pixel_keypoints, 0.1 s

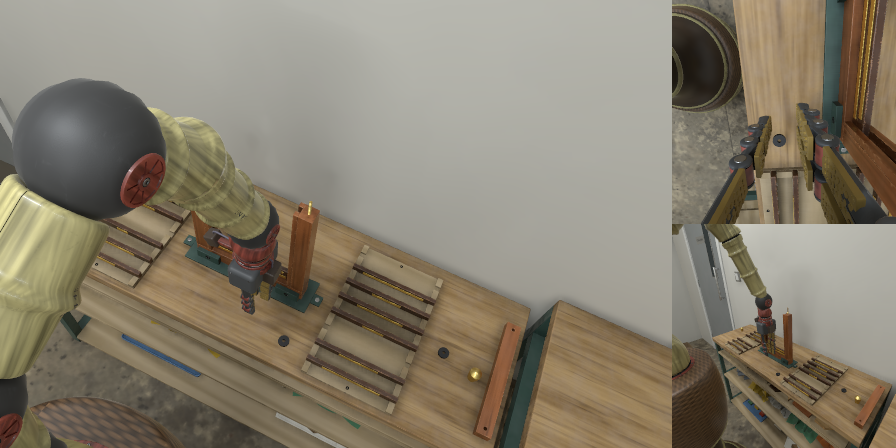R -159 145 1069, -11 54 84, 41 -74 53, 27. Base. Camera 1103, 12 -55 -83

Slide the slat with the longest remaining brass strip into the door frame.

R447590497440645497451616497 B500500500
